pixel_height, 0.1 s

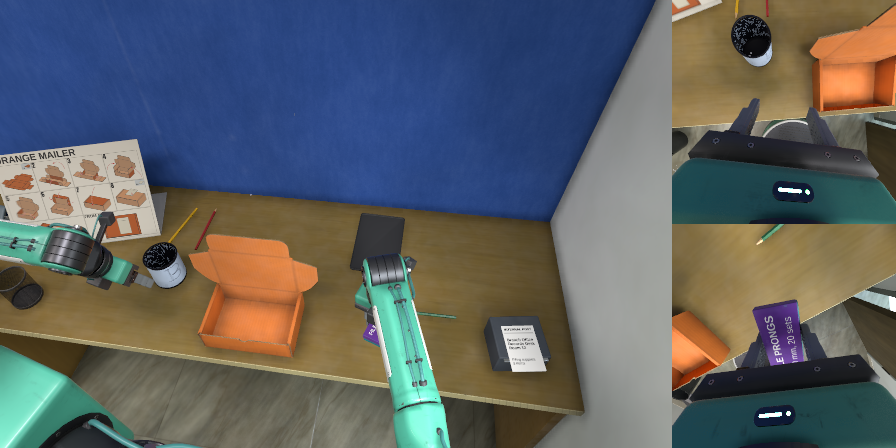R 68 937 502, 1 100 0, 87 -1 -49, 49. L -493 852 592, 14 93 35, 92 0 -38, 70. Base. Camera 1094, -3 76 65, 100 4 0

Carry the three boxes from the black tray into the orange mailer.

R381325157500500500495 L133276241500500500500 B492511484
